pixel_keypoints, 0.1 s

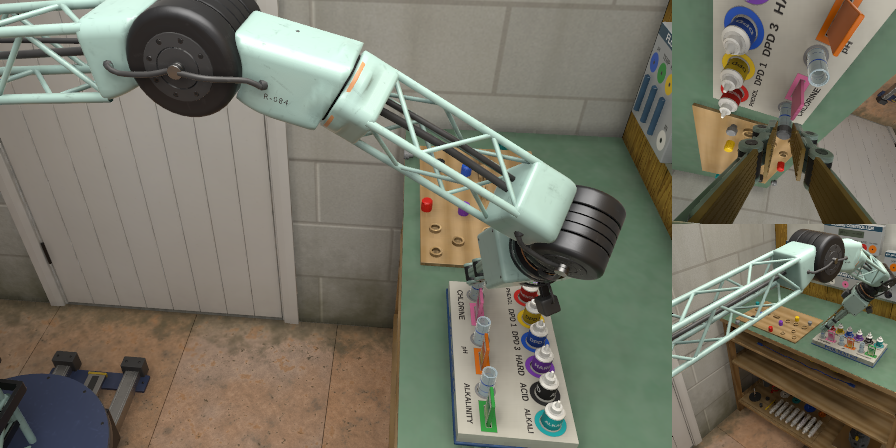R 250 83 1031, -8 22 97, -99 10 -11, 21. Camera 821, 0 -77 -64

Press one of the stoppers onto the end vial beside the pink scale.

R672547496652565495640567497
